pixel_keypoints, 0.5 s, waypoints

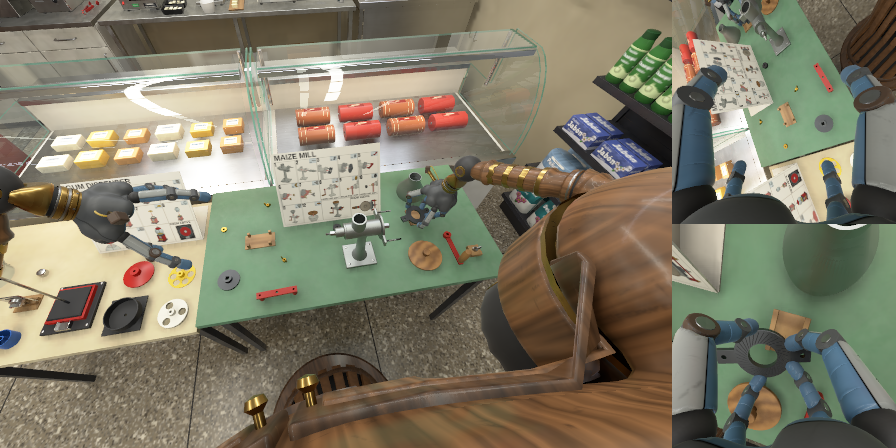R 355 -49 1053, -22 44 87, 90 43 1, 62, tips 0 -61 178, 21 -6 175, -4 21 175, -60 6 178. L -381 2 618, 55 20 81, 40 79 -46, 195, tips 0 110 179, 110 0 179, 0 -110 179, -110 0 179. Base. Camera 901, 0 -56 -83

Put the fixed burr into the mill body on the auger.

R607460482574477440584488473t500524493i472516481m511472482r538482486 L281483501348557501338451501 B500500500
